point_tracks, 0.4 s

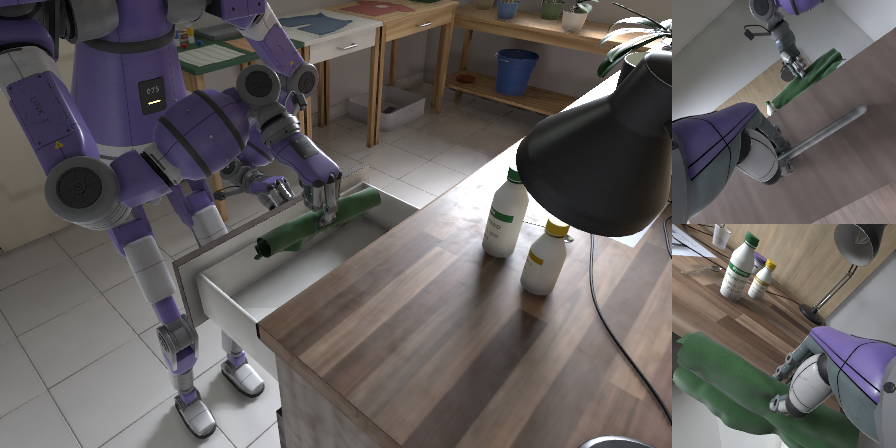R -20 -17 757, 9 85 51, 72 30 -63, 15, tips 14 23 125, 24 53 126, 2 53 127, -10 43 56. L -110 -14 1065, 59 80 -11, -42 42 80, 0, tips 15 -41 123, 22 -53 125, 6 -52 124, -10 -43 56. Base. Camera 675, 0 -81 -59
0: (315.0, 145.4, 0.696)
1: (316.0, 210.0, 0.768)
2: (330.9, 215.9, 0.746)
3: (0.014, 0.023, 0.125)
4: (0.024, 0.053, 0.126)
5: (0.002, 0.053, 0.127)
6: (-0.010, 0.043, 0.056)
10: (259.5, 176.9, 1.079)
11: (287.0, 219.0, 1.073)
12: (289.9, 215.3, 1.057)
13: (0.015, -0.041, 0.123)
14: (0.022, -0.053, 0.125)
15: (0.006, -0.052, 0.124)
16: (-0.010, -0.043, 0.056)
base: (0.000, 0.000, 0.000)

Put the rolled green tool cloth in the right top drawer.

0: (308.7, 185.3, 0.763)
1: (317.4, 245.1, 0.823)
2: (325.1, 247.8, 0.809)
3: (0.017, 0.053, 0.116)
4: (0.021, 0.039, 0.121)
5: (0.005, 0.040, 0.120)
6: (-0.010, 0.042, 0.056)
10: (259.3, 176.0, 1.078)
11: (286.7, 218.2, 1.073)
12: (289.6, 214.5, 1.057)
13: (0.017, -0.064, 0.112)
14: (0.021, -0.041, 0.120)
15: (0.006, -0.048, 0.121)
